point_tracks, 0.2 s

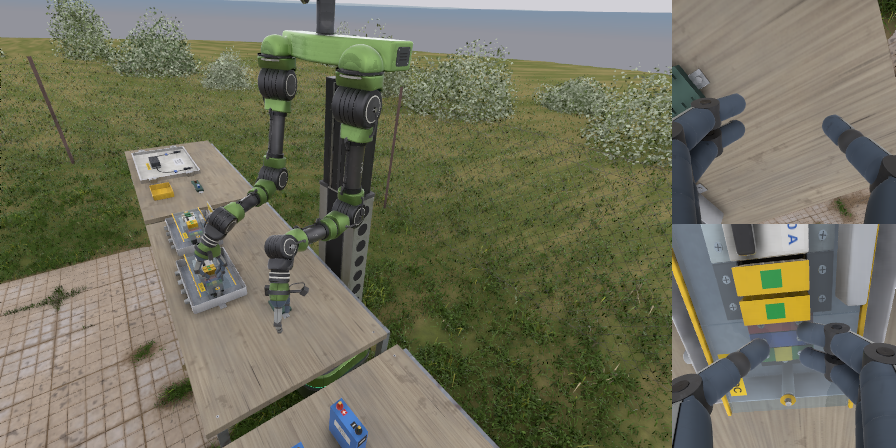R -472 194 1231, -5 84 53, 84 -26 48, 22, tips 0 -20 143, 12 18 144, -12 19 144. L -170 293 1001, -4 84 54, -1 54 -84, 61, tips 0 40 146, 12 -38 147, -12 -39 147. Base. Camera 1800, 4 -84 -54
0: (206.4, 248.5, 1.167)
1: (206.1, 275.5, 1.221)
2: (217.2, 271.8, 1.241)
3: (0.000, -0.020, 0.143)
4: (0.012, 0.018, 0.144)
5: (-0.012, 0.019, 0.144)
10: (278.4, 289.1, 0.937)
11: (278.4, 327.8, 0.967)
12: (282.5, 307.4, 1.035)
13: (0.000, 0.040, 0.146)
14: (0.012, -0.038, 0.147)
15: (-0.012, -0.039, 0.147)
base: (0.000, 0.000, 0.000)

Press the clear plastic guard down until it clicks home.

0: (205.8, 248.9, 1.165)
1: (207.2, 275.3, 1.222)
2: (214.6, 272.9, 1.236)
3: (0.000, -0.012, 0.141)
4: (0.012, 0.013, 0.144)
5: (-0.012, 0.014, 0.144)
10: (277.5, 289.9, 0.935)
11: (277.7, 328.6, 0.966)
12: (281.8, 308.0, 1.034)
14: (0.012, -0.037, 0.147)
15: (-0.012, -0.038, 0.147)
